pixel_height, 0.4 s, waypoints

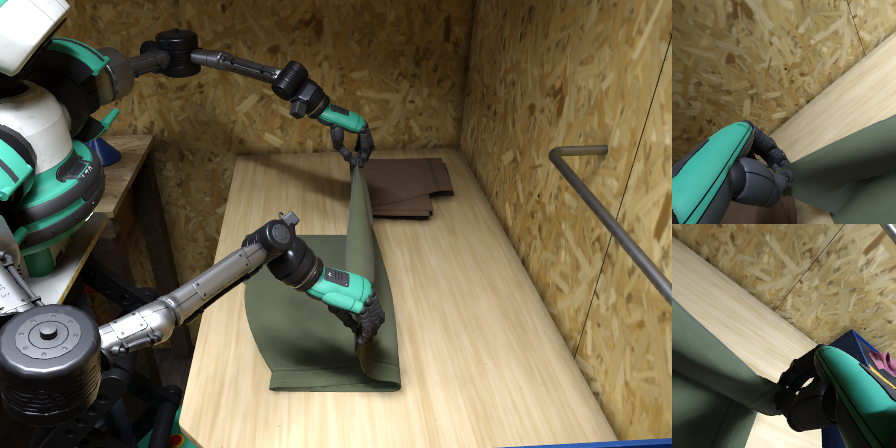R 22 644 681, 14 99 -1, 99 -14 -3, 0, tips 16 46 121, 20 61 125, 4 59 125, -12 54 122, -27 57 109. L 30 553 1098, 14 99 0, -99 14 2, 0, tips 15 -46 121, 17 -60 126, 4 -57 125, -12 -52 122, -28 -55 109. Base. Camera 773, -1 54 84, 100 2 0

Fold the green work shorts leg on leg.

R350327127500500499500t503522488i500480492m501492497r500500500l500500500 L343163217500500496500t504476487i503522491m500507497r500500500l500500500
